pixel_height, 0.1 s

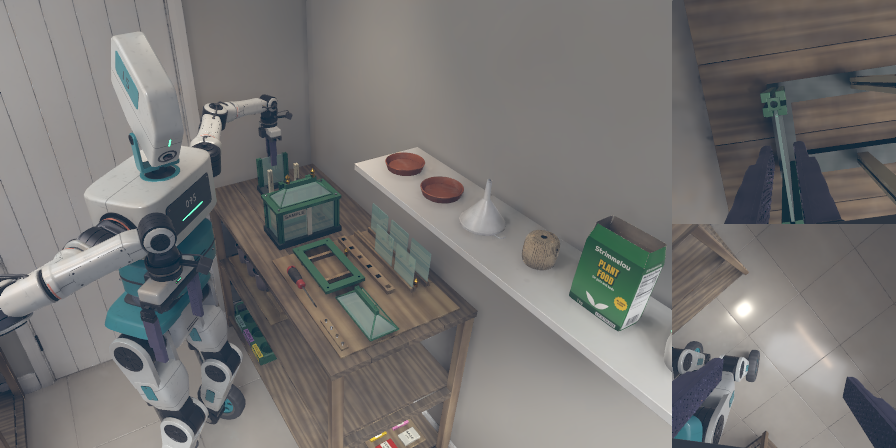R -332 817 797, 0 100 0, -32 0 -95, 128. L -272 1032 2002, 0 100 0, 49 0 -87, 22. Base. Camera 1159, 0 56 83, 100 0 0

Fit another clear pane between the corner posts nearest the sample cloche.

R180331342 L271160128 B500500500
